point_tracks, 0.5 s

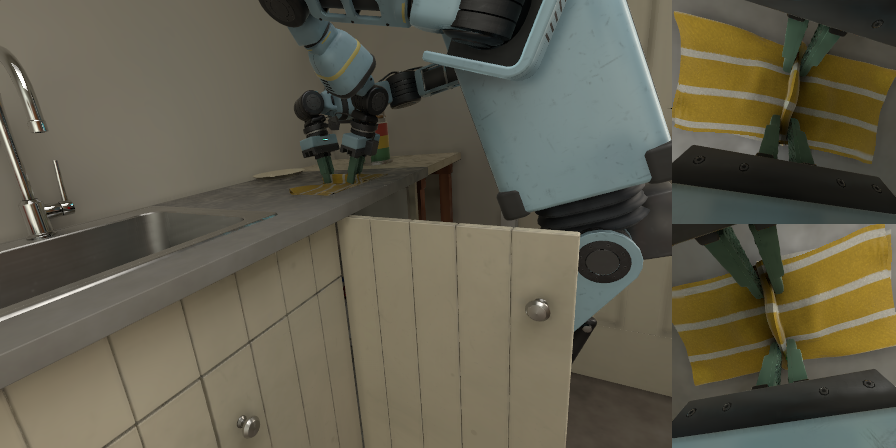R -19 -129 1001, 27 95 14, -60 28 -75, 10. L 48 -125 952, -17 87 46, 59 -28 76, 13. Base. Camera 1064, -12 -96 -26
0: (316.8, 136.4, 0.985)
1: (331.7, 176.8, 1.012)
2: (325.3, 178.7, 0.990)
10: (361.4, 133.2, 0.897)
11: (355.8, 175.8, 0.965)
12: (349.1, 178.0, 0.940)
base: (0.000, 0.000, 0.000)

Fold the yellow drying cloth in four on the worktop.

0: (316.7, 137.9, 0.987)
1: (331.3, 178.3, 1.013)
2: (325.7, 180.0, 0.993)
10: (361.2, 134.9, 0.899)
11: (354.9, 177.8, 0.962)
12: (350.0, 179.4, 0.944)
